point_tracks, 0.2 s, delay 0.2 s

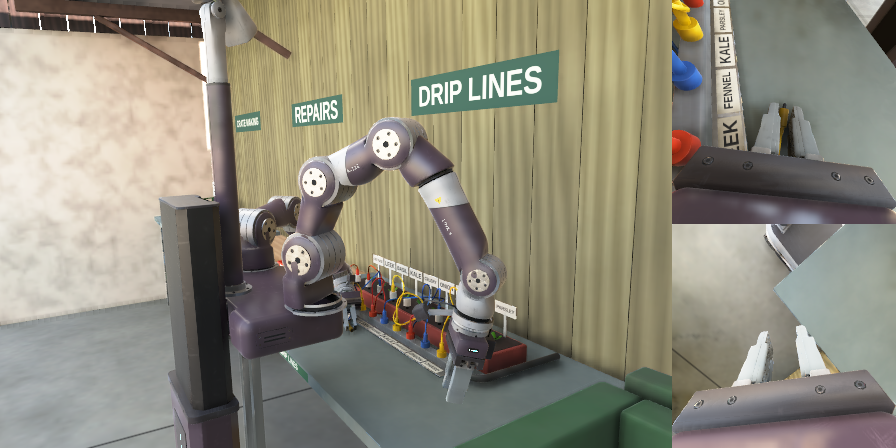R 212 298 905, -17 95 28, 5 -27 96, 32. L 49 337 1669, 12 71 -69, -99 7 -10, 16. Base. Camera 636, -4 -98 -17
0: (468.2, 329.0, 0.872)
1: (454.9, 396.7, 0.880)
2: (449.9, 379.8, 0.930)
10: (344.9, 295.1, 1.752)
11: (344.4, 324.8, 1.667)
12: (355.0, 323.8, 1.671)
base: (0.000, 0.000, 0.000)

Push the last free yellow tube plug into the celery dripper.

0: (468.1, 328.8, 0.872)
1: (454.8, 396.5, 0.880)
2: (449.8, 379.6, 0.931)
10: (344.9, 294.9, 1.752)
11: (347.2, 324.3, 1.668)
12: (353.1, 323.8, 1.670)
